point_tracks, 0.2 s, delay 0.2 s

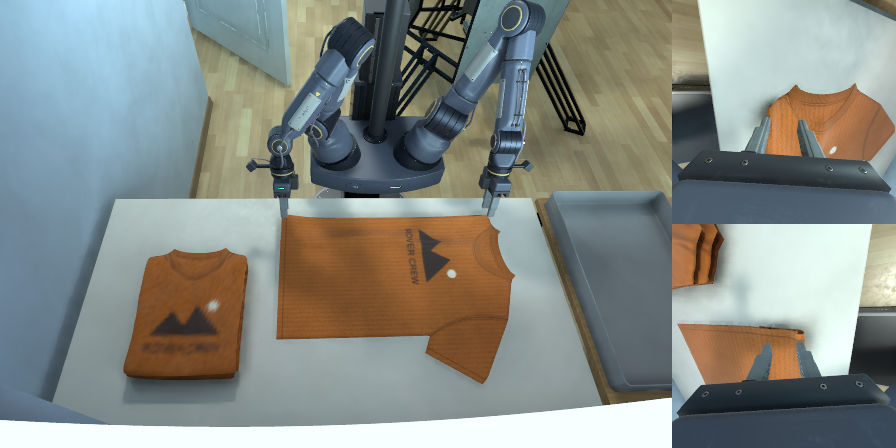R -156 -44 1294, -2 82 58, -4 -58 82, 34. L 473 -48 1324, -2 82 58, 4 58 -82, 39. Base. Camera 1132, 3 -54 -84
0: (281.4, 173.4, 1.225)
1: (283.1, 213.4, 1.272)
2: (284.1, 203.6, 1.316)
10: (496.8, 173.3, 1.255)
11: (490.7, 212.7, 1.300)
12: (484.3, 202.4, 1.348)
base: (0.000, 0.000, 0.000)

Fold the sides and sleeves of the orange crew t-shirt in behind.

0: (280.3, 190.8, 1.176)
1: (282.2, 231.1, 1.230)
2: (283.4, 216.9, 1.279)
10: (504.0, 189.5, 1.208)
11: (496.3, 228.8, 1.262)
12: (489.5, 215.1, 1.310)
